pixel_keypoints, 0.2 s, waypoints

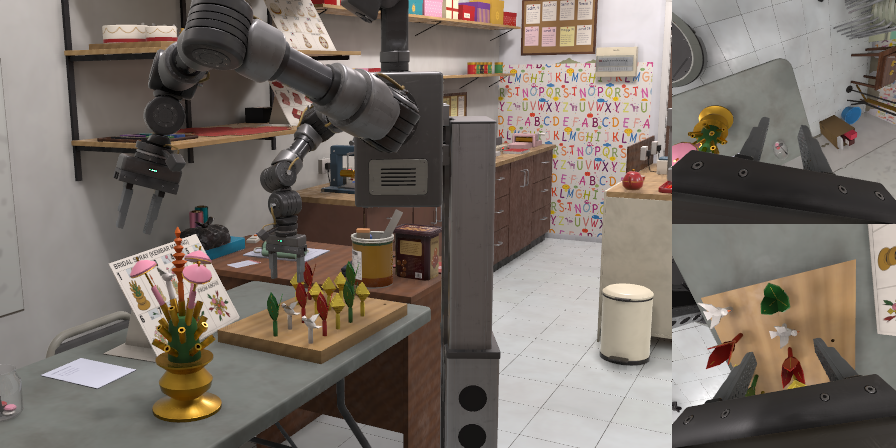R -139 148 2263, 2 98 19, -85 -8 52, 80. L -373 1 1469, -27 96 4, -84 -22 -50, 41. Base. Camera 769, -2 -98 -19

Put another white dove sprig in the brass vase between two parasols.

R450521501466586501437580501 L316406500 B500500500
